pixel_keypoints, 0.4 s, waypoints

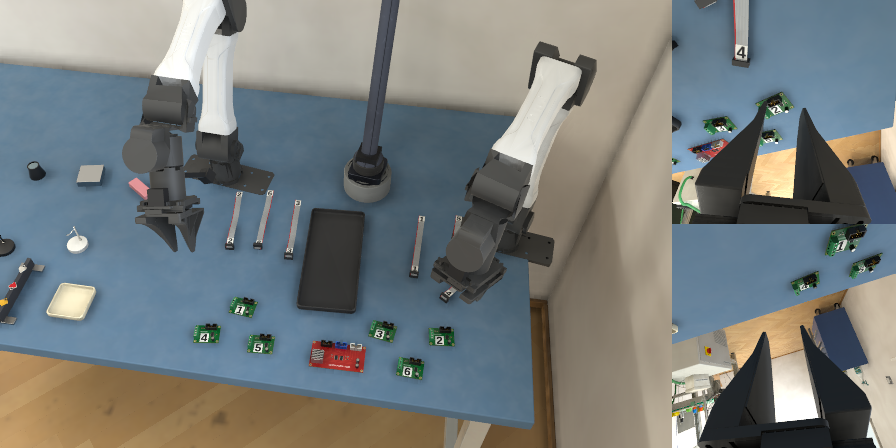R -269 38 1150, 3 98 18, 98 0 -19, 30. L 237 115 1134, -14 77 62, 71 52 -48, 31. Camera 1028, 0 -63 -77

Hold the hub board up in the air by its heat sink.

R354461494358563491385554500 L629504525629585532607562533
